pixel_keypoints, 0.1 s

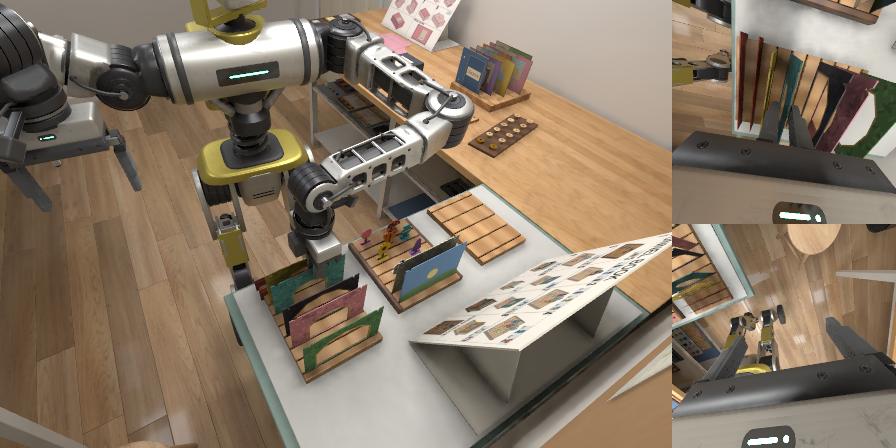R -359 -48 525, -2 68 73, -92 27 -27, 110. L -39 86 700, -2 68 73, 50 64 -58, 14. Base. Camera 700, 2 -68 -73

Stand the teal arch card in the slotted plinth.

R209340500 L477506505483576505475557505 B500500500
